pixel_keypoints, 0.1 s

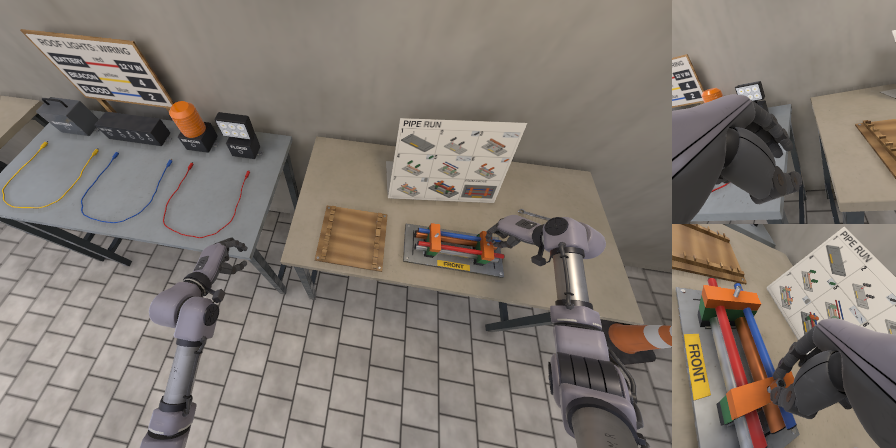R 504 55 805, 0 45 89, -53 -76 38, 0, tips 15 37 124, 21 59 125, 5 45 63, -12 43 56, -28 41 51. L -273 94 738, 41 8 91, 15 98 -15, 26, tips 15 -26 124, 22 -67 125, 5 -68 125, -11 -40 66, -27 -37 60. Base. Head 0 63. Camera 853, 0 -45 -89

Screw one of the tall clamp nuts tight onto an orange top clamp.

R680499503659530500653520504t503513495i499487495m500500500r500500500l500500500 L370549500t500500500i500500500m500500500r500500499l500500500 B500500500
